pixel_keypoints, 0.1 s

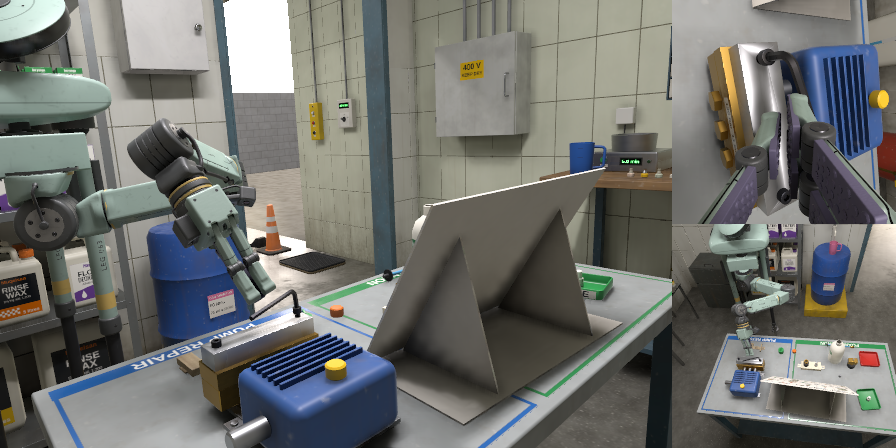R -113 90 667, 58 81 -13, 39 -41 -83, 4. Base. Camera 361, -6 -98 -20

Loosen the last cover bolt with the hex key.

R364511517417607503424583491
